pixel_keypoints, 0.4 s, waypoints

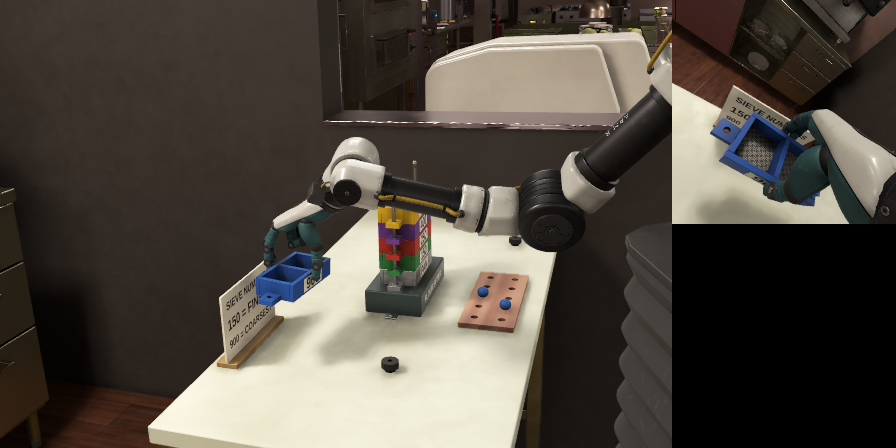R -72 78 1307, -1 95 32, -90 -15 41, 66, tips 15 7 125, 24 88 126, 6 88 125, -9 41 58, -21 41 52. Base. Camera 1375, -5 -95 -31

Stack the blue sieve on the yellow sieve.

R444370476469476482428474468t502535494i499482499m499481497r499501499l500501499 B500500500
